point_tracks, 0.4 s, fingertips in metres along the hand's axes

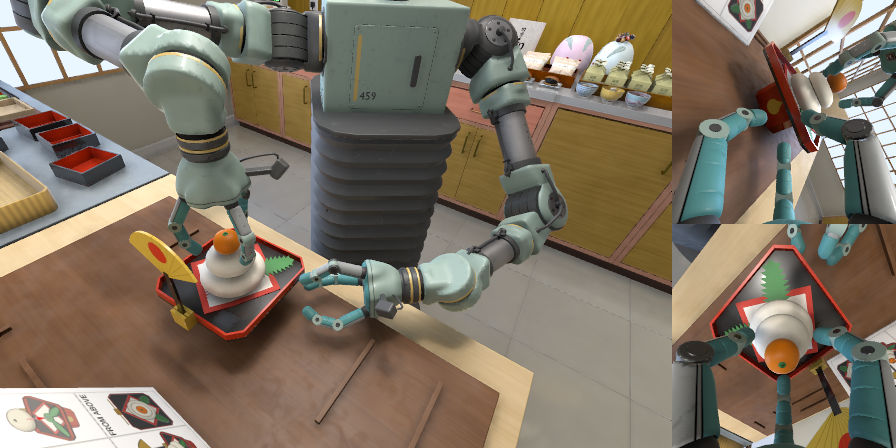R -167 27 511, -2 79 62, -25 59 -77, 75, tips 0 -45 147, 40 23 147, -40 23 147. L -42 114 557, -100 7 3, -7 -77 -64, 45, tips 0 31 147, 26 -15 146, -26 -15 147. Base. Camera 515, 5 -77 -63
0: (210.4, 171.8, 0.437)
1: (241.0, 222.2, 0.548)
2: (210.0, 261.7, 0.475)
3 thumb: (0.000, -0.045, 0.147)
4 index: (0.040, 0.023, 0.147)
5 middle: (-0.040, 0.023, 0.147)
10: (381.2, 286.1, 0.554)
11: (307.3, 278.2, 0.536)
12: (312.0, 302.8, 0.578)
13 thumb: (0.000, 0.031, 0.147)
14 index: (0.026, -0.015, 0.146)
15 middle: (-0.026, -0.015, 0.147)
base: (0.000, 0.000, 0.000)

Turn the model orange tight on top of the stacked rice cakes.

0: (212.7, 171.3, 0.434)
1: (242.4, 224.9, 0.538)
2: (209.9, 256.2, 0.480)
3 thumb: (0.000, -0.037, 0.146)
4 index: (0.032, 0.019, 0.146)
5 middle: (-0.032, 0.019, 0.146)
10: (379.5, 282.8, 0.521)
11: (297.1, 273.3, 0.514)
12: (315.4, 313.7, 0.569)
13 thumb: (0.000, 0.048, 0.147)
14 index: (0.041, -0.024, 0.147)
15 middle: (-0.040, -0.023, 0.147)
